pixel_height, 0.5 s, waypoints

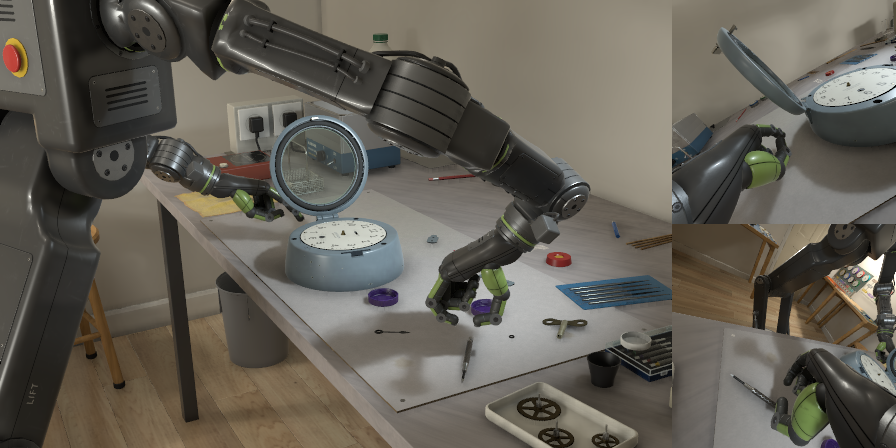R 154 514 1028, -6 100 -6, -98 -5 17, 8, tips 17 30 106, 18 64 108, 7 43 74, -10 40 66, -21 39 60. L -149 528 1491, 36 93 -9, -88 31 -36, 0, tips 33 -78 94, 29 -110 122, 5 -40 64, -10 -38 59, -22 -37 54. Base. Camera 554, -1 33 94, 100 4 0

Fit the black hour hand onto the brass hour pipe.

R437317042506565492501t500500500i500500500m500500500r500500500l501500499 L268230026t500500500i500500500m500501501r500500500l500500500 B500500500
